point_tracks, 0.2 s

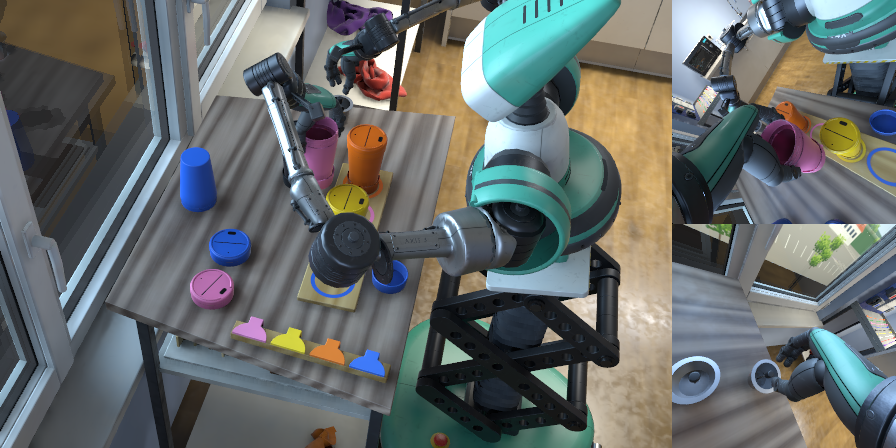R 11 -318 1996, -5 69 72, -58 -61 54, 24, tips 15 27 124, 23 66 126, 6 66 126, -10 41 66, -21 39 60. L -34 -159 1630, -4 67 74, -73 49 -48, 65, tips 15 -8 124, 25 -87 126, 7 -89 125, -10 -43 56, -22 -42 50. Base. Camera 1333, 5 -69 -72
0: (342.9, 39.4, 1.909)
1: (345.4, 88.6, 1.984)
2: (334.2, 78.6, 2.008)
3: (0.015, 0.027, 0.124)
4: (0.023, 0.066, 0.126)
5: (0.006, 0.066, 0.126)
6: (-0.010, 0.041, 0.066)
7: (-0.021, 0.039, 0.060)
10: (318.4, 87.1, 1.541)
11: (299.9, 147.9, 1.610)
12: (333.5, 127.6, 1.650)
13: (0.015, -0.008, 0.124)
14: (0.025, -0.087, 0.126)
15: (0.007, -0.089, 0.125)
16: (-0.010, -0.043, 0.056)
17: (-0.022, -0.042, 0.050)
base: (0.000, 0.000, 0.000)

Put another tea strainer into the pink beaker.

0: (342.9, 39.3, 1.909)
1: (345.5, 88.5, 1.985)
2: (334.3, 78.6, 2.008)
3: (0.015, 0.028, 0.124)
4: (0.024, 0.065, 0.125)
5: (0.006, 0.066, 0.125)
7: (-0.021, 0.039, 0.059)
10: (300.3, 111.5, 1.556)
11: (285.7, 169.2, 1.627)
12: (313.1, 152.0, 1.662)
13: (0.020, -0.061, 0.108)
14: (0.022, -0.062, 0.122)
15: (0.006, -0.061, 0.119)
16: (-0.011, -0.042, 0.056)
